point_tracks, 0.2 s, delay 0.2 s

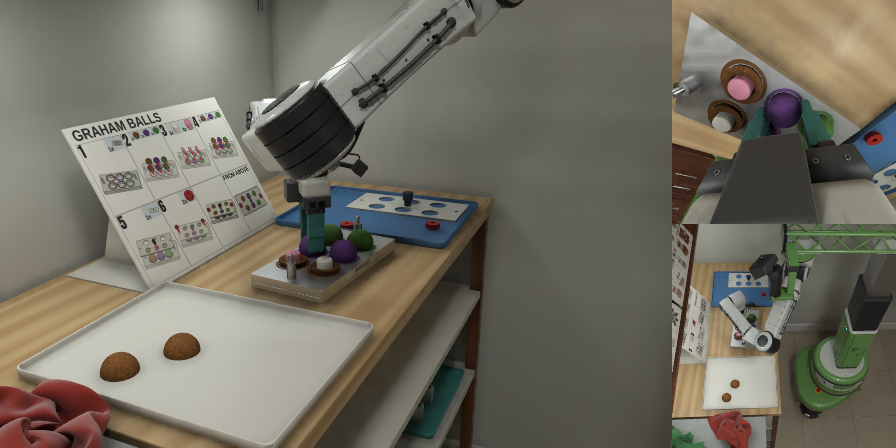R -43 29 1155, 1 95 32, -26 -31 92, 48. Base. Camera 448, -1 -95 -32
0: (309.6, 174.5, 1.117)
1: (315.6, 245.4, 1.124)
2: (307.0, 233.0, 1.186)
base: (0.000, 0.000, 0.000)

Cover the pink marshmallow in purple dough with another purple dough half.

0: (309.5, 174.7, 1.117)
1: (316.5, 247.0, 1.117)
2: (306.1, 231.9, 1.193)
